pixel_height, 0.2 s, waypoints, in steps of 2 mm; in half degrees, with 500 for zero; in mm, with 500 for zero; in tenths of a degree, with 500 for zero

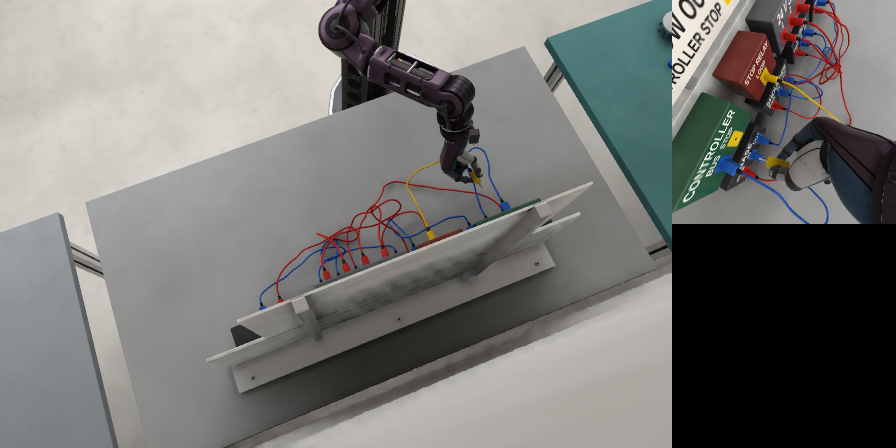R 279 1018 428, 76 59 -28, -65 68 -34, 1, tips 15 30 104, 13 50 105, 6 37 52, -8 35 47, -18 35 43. Base. Camera 2058, -2 95 30, 100 2 0

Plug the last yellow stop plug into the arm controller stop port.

R479201502502516496499t503524489i505476488m500500501r500499500l500500500 B500500500
